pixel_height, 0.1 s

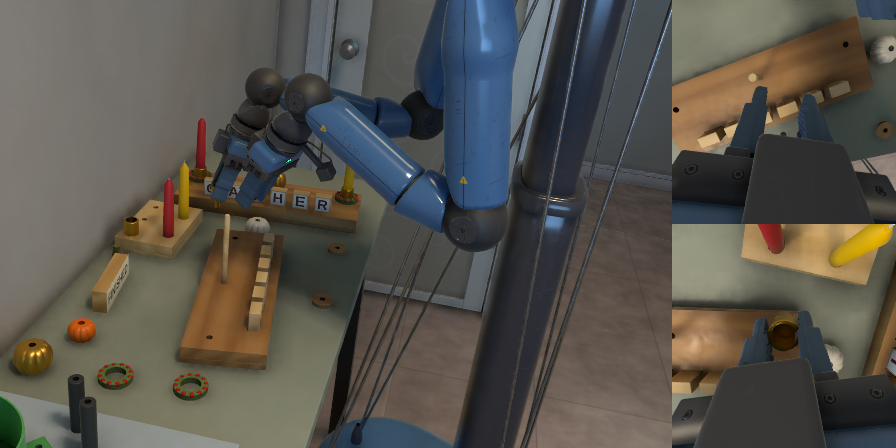R -156 672 1401, -34 94 -5, -19 -2 98, 27. L -82 599 1239, -36 90 22, 52 0 86, 33. Base. Camera 803, 5 46 89, 99 -11 0

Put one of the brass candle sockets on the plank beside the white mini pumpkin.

R232203106499501499490 L250194204 B500500500
